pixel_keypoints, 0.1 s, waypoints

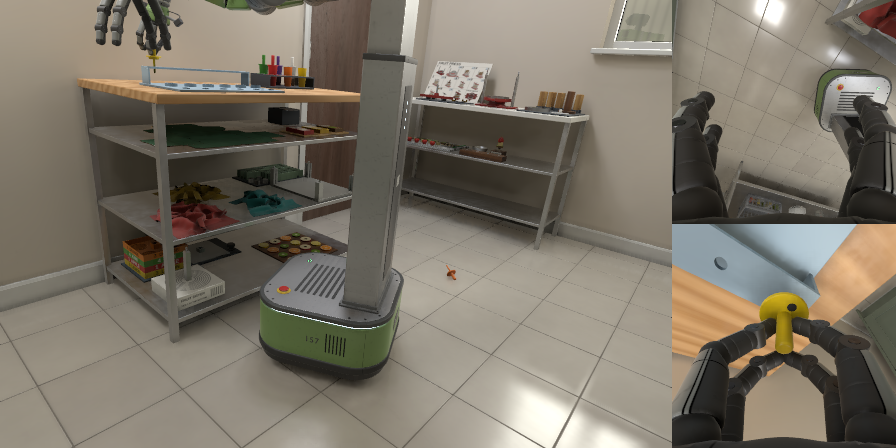R -641 -599 1450, -41 84 36, -15 33 -93, 10, tips 18 -12 147, 18 13 146, -18 6 144, -18 -8 145. L -414 -379 878, -7 94 34, 29 -31 90, 126, tips 18 74 147, 18 -74 147, -18 -74 147, -18 74 147. Base. Camera 962, 7 -94 -34

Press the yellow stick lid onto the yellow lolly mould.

R321168491313222488311221495t500506498i500491497m500498499r500502500 L295135501324230501274222501 B500500500
